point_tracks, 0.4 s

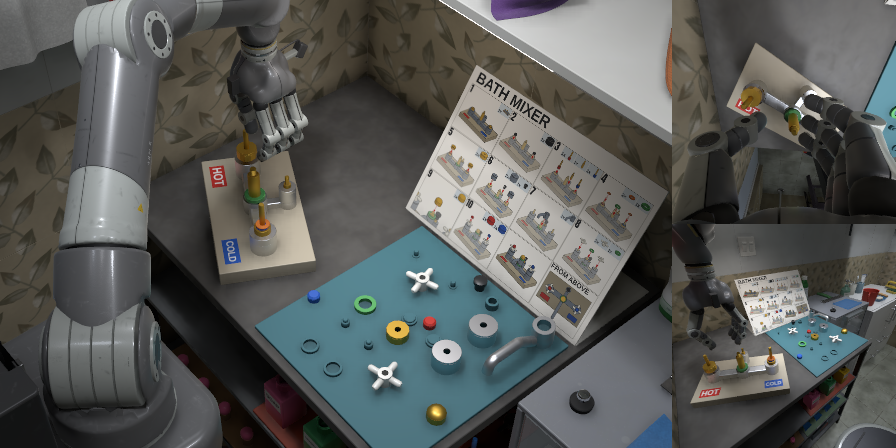R -128 -161 1823, -1 70 71, 66 54 -52, 47, tips 0 -36 176, 30 34 178, 0 34 178, -30 34 178. Base. Camera 1343, 0 -71 -71
0: (259.7, 78.3, 1.737)
1: (251.0, 123.2, 1.840)
2: (274.4, 141.8, 1.806)
3: (0.000, -0.036, 0.176)
4: (0.030, 0.034, 0.178)
5: (0.000, 0.034, 0.178)
6: (-0.030, 0.034, 0.178)
base: (0.000, 0.000, 0.000)

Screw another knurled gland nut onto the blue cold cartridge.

0: (282.7, 93.8, 1.688)
1: (266.3, 145.7, 1.779)
2: (303.5, 152.9, 1.766)
3: (0.000, -0.037, 0.176)
4: (0.030, 0.034, 0.179)
5: (0.000, 0.035, 0.178)
